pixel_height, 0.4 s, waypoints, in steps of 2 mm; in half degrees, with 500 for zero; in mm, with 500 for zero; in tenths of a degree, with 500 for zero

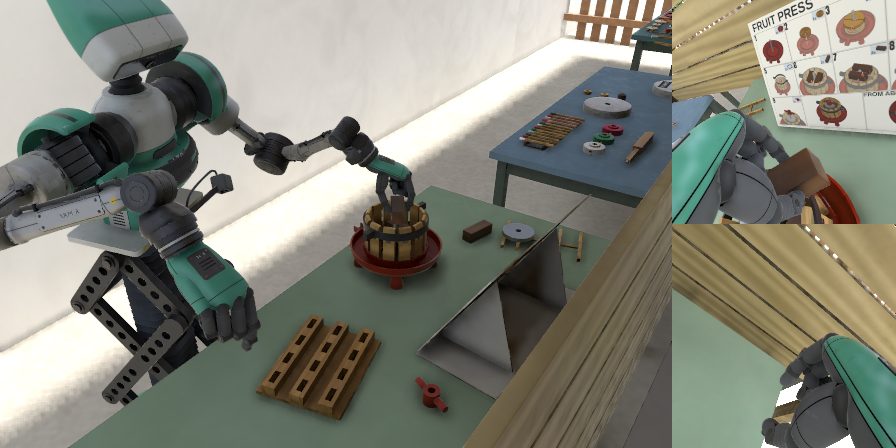R -159 535 604, 0 100 0, 78 0 -63, 23, tips 15 20 124, 15 73 125, 6 43 74, -10 40 66, -22 39 60. L 127 699 1229, 12 99 -10, -99 12 3, 17, tips 15 -25 124, 16 -68 125, 7 -45 63, -10 -42 56, -22 -42 51. Base. Camera 1695, -2 52 86, 100 3 0

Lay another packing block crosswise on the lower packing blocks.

R232333580500500500499t500500500i500500500m500500500r500500499l500500500 L400196501499552500485t501488497i501511498m500501501r499500501l500500500 B500500500
